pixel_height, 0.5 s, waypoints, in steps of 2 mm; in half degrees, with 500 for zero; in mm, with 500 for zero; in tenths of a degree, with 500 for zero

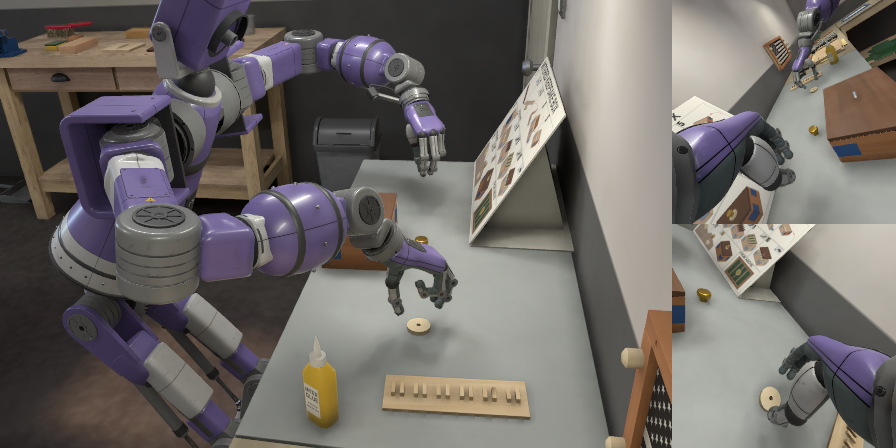R 96 596 858, 1 100 1, 95 -2 30, 50, tips 15 14 124, 24 79 125, 6 79 125, -10 40 66. L 155 534 1266, 5 99 -16, -30 17 94, 14, tips 15 -32 125, 24 -61 125, 7 -61 125, -10 -40 66. Base. Camera 1507, -3 46 89, 100 6 0

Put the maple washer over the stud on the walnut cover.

R417320437500499499499t500500500i500500500m500500500r500500500 L423167486500500500501t500500500m500500500r500500500
